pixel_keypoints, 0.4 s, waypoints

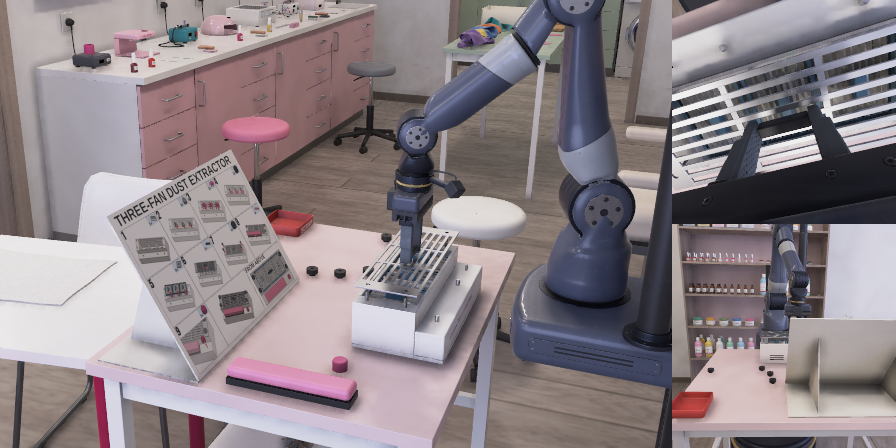R 137 48 1530, -2 93 36, -35 33 -88, 49. Base. Camera 718, 2 -94 -35

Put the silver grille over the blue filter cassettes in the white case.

R578451499580534496571552502 B500500500
